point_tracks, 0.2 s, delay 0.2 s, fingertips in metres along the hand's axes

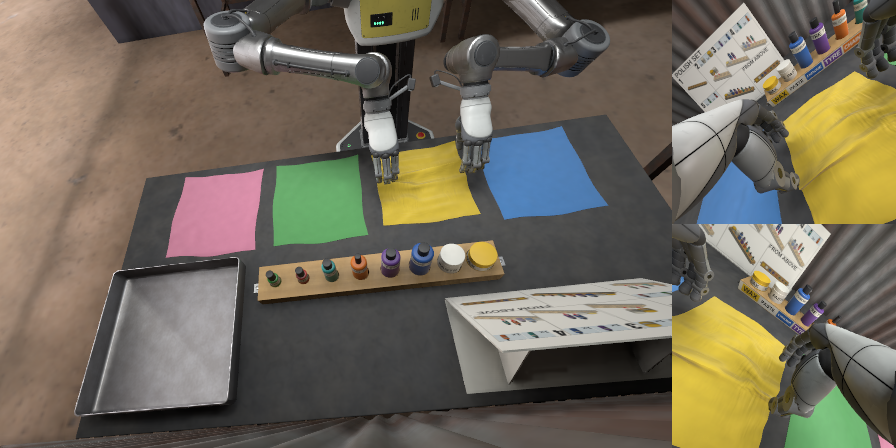R 135 -150 859, 12 50 85, 7 85 -51, 59, tips 12 13 134, 25 88 135, 6 89 135, -12 89 132. L 325 -174 845, 12 50 86, -7 -86 51, 59, tips 12 -13 134, 25 -89 135, 7 -89 135, -11 -89 132. Base. Camera 759, -12 -49 -86
0: (387.3, 131.6, 0.756)
1: (384.4, 154.4, 0.879)
2: (389.0, 177.6, 0.838)
3 thumb: (0.012, 0.013, 0.134)
4 index: (0.025, 0.088, 0.135)
5 middle: (0.006, 0.089, 0.135)
6 ring: (-0.012, 0.089, 0.132)
10: (472.3, 119.5, 0.742)
11: (457.3, 144.2, 0.865)
12: (465.4, 167.3, 0.825)
13 thumb: (0.012, -0.013, 0.134)
14 index: (0.025, -0.089, 0.135)
15 middle: (0.007, -0.089, 0.135)
16 ring: (-0.011, -0.089, 0.132)
base: (0.000, 0.000, 0.000)

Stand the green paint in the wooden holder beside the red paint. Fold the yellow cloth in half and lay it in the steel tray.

0: (387.2, 141.9, 0.770)
1: (384.7, 163.9, 0.890)
2: (388.7, 184.5, 0.855)
3 thumb: (0.013, 0.019, 0.134)
4 index: (0.025, 0.083, 0.135)
5 middle: (0.006, 0.084, 0.135)
6 ring: (-0.012, 0.084, 0.132)
10: (469.8, 128.1, 0.759)
11: (456.0, 152.5, 0.880)
12: (462.9, 172.6, 0.844)
13 thumb: (0.013, -0.018, 0.134)
14 index: (0.025, -0.085, 0.135)
15 middle: (0.007, -0.086, 0.135)
16 ring: (-0.011, -0.088, 0.132)
